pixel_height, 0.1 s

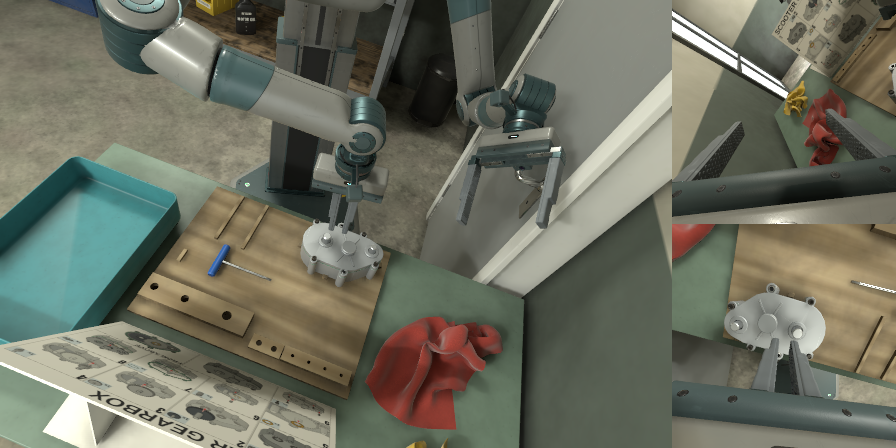R 125 655 486, 4 100 -1, -98 4 20, 17. L 375 489 413, -28 36 -89, -57 68 46, 128. Base. Camera 757, 14 79 59, 98 -18 0

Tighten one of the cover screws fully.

R348231102498436497500 L498217268500500500500 B500500500
